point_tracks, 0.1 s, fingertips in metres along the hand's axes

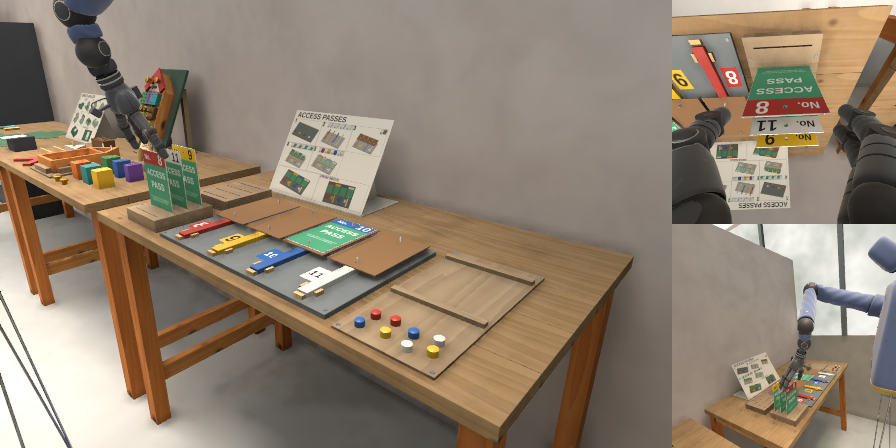R -510 -214 1269, 27 76 59, -66 -30 69, 142, tips 0 -83 176, 15 81 178, -15 81 178. Base. Camera 444, -1 -94 -35
0: (124.7, 104.9, 1.198)
1: (160.5, 150.4, 1.213)
2: (137.7, 139.6, 1.324)
3 thumb: (0.000, -0.083, 0.176)
4 index: (0.015, 0.081, 0.178)
5 middle: (-0.015, 0.081, 0.178)
base: (0.000, 0.000, 0.000)

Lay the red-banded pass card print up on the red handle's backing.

0: (128.6, 111.5, 1.211)
1: (164.3, 156.2, 1.227)
2: (141.4, 145.0, 1.338)
